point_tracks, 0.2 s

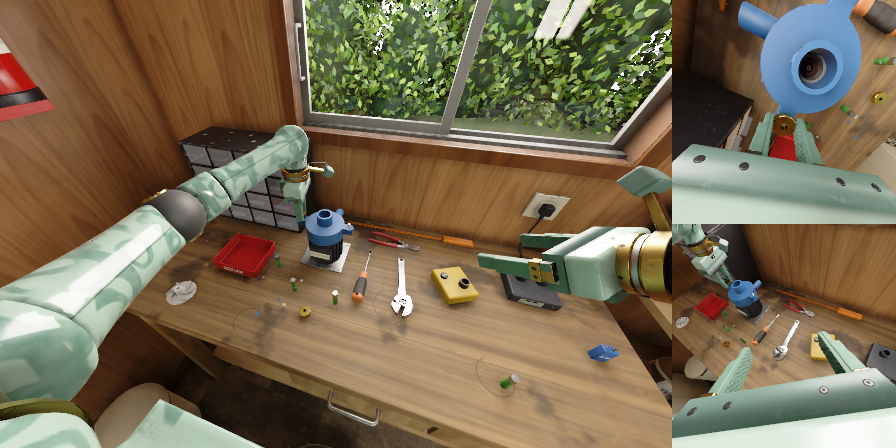R 273 41 352, -32 0 95, 91 -28 31, 91. L -104 -32 670, 0 75 66, -11 66 -75, 29. Base. Head 17 41. Camera 576, 0 -75 -66
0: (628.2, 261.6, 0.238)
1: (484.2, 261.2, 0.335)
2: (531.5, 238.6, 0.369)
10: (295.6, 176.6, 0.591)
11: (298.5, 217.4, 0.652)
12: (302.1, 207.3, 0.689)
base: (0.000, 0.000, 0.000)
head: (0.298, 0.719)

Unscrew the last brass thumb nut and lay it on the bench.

0: (628.9, 261.9, 0.238)
1: (484.5, 261.5, 0.334)
2: (531.8, 238.8, 0.369)
10: (295.7, 176.9, 0.591)
11: (299.7, 216.4, 0.656)
12: (301.1, 209.0, 0.683)
